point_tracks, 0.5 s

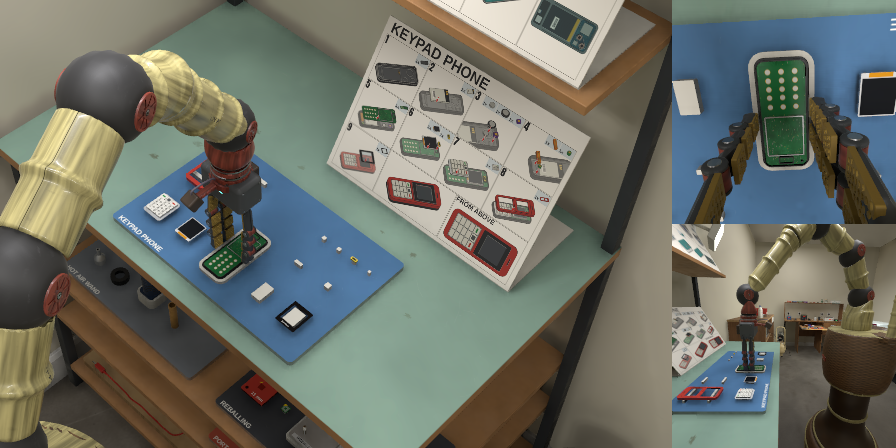R -170 31 1878, -4 65 76, -72 -54 43, 49. Camera 1502, 3 -65 -76
0: (231.2, 193.8, 1.786)
1: (247.7, 252.9, 1.863)
2: (219.8, 230.5, 1.892)

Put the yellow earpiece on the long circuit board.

0: (279.6, 188.4, 1.772)
1: (288.7, 243.8, 1.854)
2: (270.9, 230.0, 1.872)
